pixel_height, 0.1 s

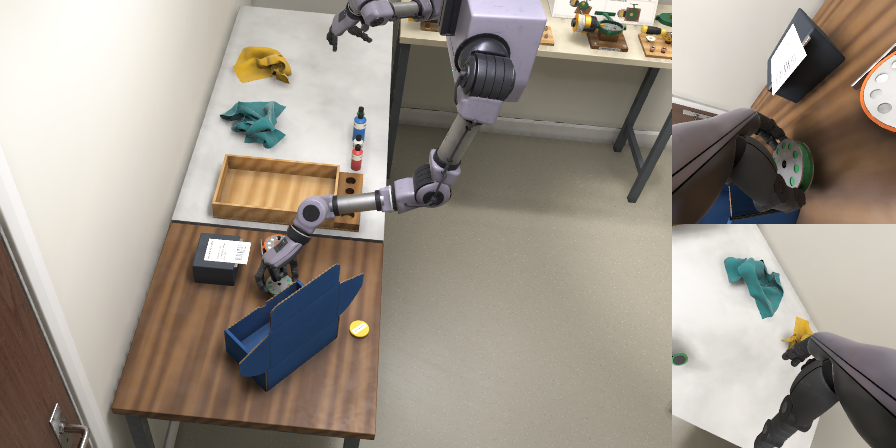R 129 1301 2000, 39 86 34, -92 36 16, 96, tips 15 -12 123, 26 105 124, 5 106 125, -16 106 122, -40 102 103. L -58 1522 1183, 12 92 -38, 95 0 31, 65, tips 15 -8 125, 24 -88 126, 5 -88 125, -12 -41 57, -27 -38 53. Base. Camera 1562, 4 73 68, 100 -6 0

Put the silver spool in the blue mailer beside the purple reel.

R350042261 L273277076500500500485t502477498i499511500m500511499r500500500l500499498 B500500500
